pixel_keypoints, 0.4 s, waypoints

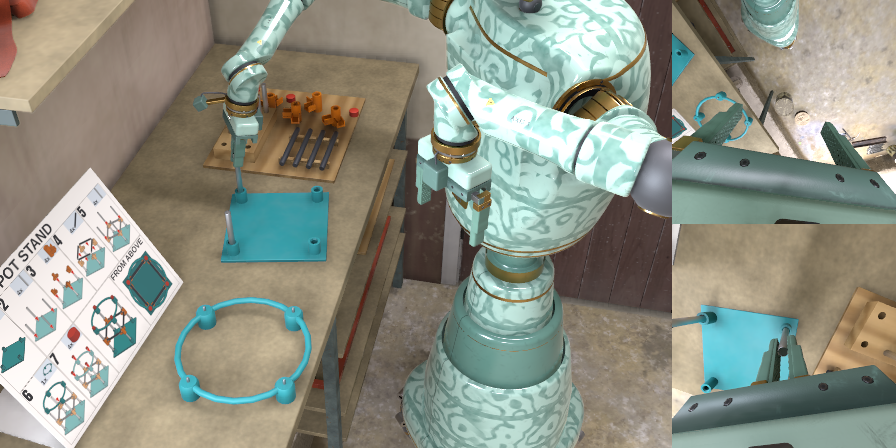R -213 -141 1845, -14 78 60, -34 -61 71, 12. L 172 -13 1291, 3 75 66, 57 53 -63, 110. Base. Camera 1228, -4 -75 -66

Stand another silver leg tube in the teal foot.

R406344509404419511401410506 L616390500640520500584454500 B500500500
